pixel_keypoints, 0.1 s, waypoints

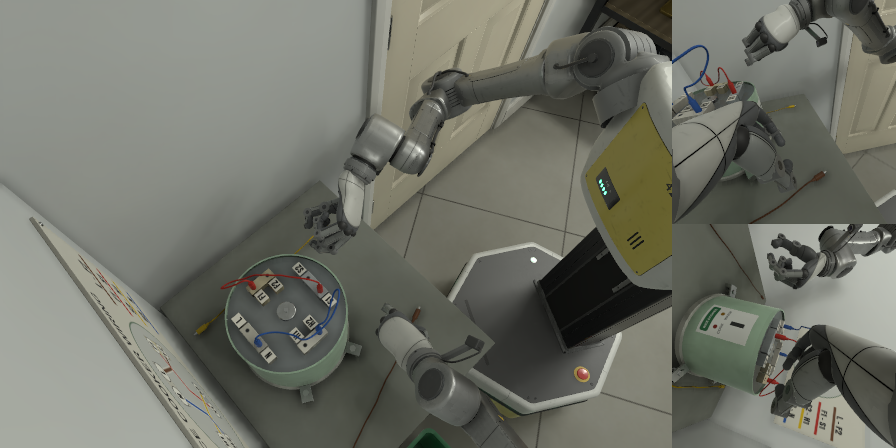R -53 22 956, -84 43 31, 28 85 -44, 13, tips 16 30 122, 18 72 124, 7 47 80, -11 43 71. L 144 198 977, 23 5 97, 78 59 -22, 12, tips 16 -31 122, 18 -71 124, 7 -47 80, -11 -43 71. Base. Camera 1820, -2 -45 -90

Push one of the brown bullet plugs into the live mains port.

R532471499478501500480518503t500500500i500501500m500500500r500500500 L564678571580660560565647561t500500500i500500500m500499500r500500500 B500500500
